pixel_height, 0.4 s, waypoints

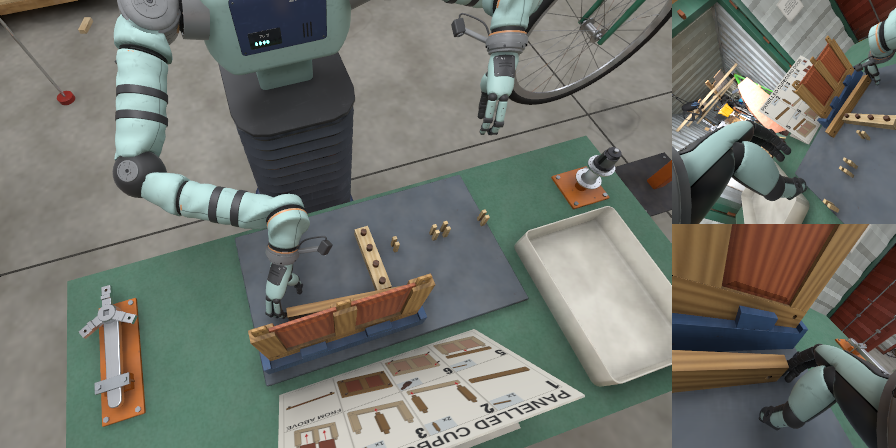R -109 803 232, 21 97 -14, -54 0 -84, 45, tips 12 11 104, 18 68 105, 4 68 105. L 263 550 497, -1 98 -20, 5 20 98, 34, tips 13 -16 105, 18 -63 105, 4 -63 105. Base. Camera 832, -1 89 46, 100 2 0

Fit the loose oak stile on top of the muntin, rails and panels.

R297294029500500500499t500500500i500498501m500500500 L483121281500500500501t500500500i500500500m500500500 B500500500
